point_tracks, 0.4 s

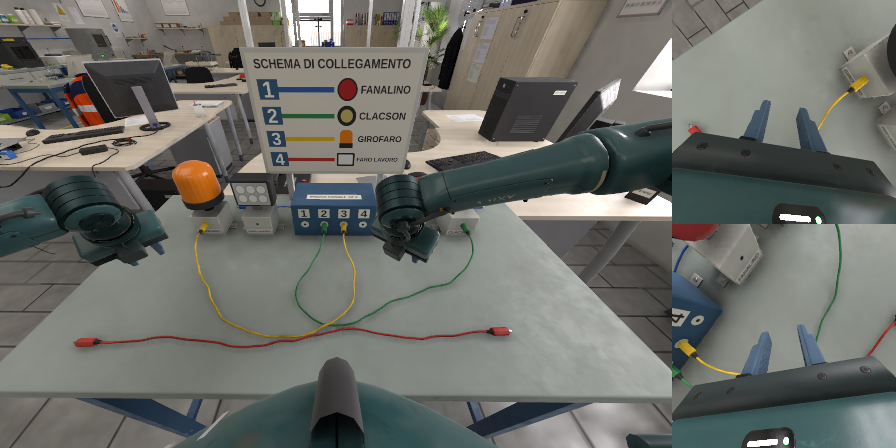R 152 61 489, 31 44 84, 77 41 -49, 38. L -409 65 482, -31 44 84, 75 -42 50, 38. Base. Head 0 40. Camera 450, 0 -77 -64
0: (401.6, 227.8, 0.388)
1: (393.0, 244.9, 0.503)
2: (417.3, 257.3, 0.475)
10: (117.1, 230.1, 0.381)
11: (160.5, 247.0, 0.497)
12: (128.8, 260.1, 0.468)
base: (0.000, 0.000, 0.000)
head: (0.003, 0.699)

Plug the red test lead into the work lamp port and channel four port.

0: (430.9, 242.9, 0.367)
1: (424.0, 259.7, 0.477)
2: (447.8, 278.3, 0.440)
10: (98.6, 247.4, 0.359)
11: (138.2, 263.9, 0.468)
12: (105.1, 283.6, 0.431)
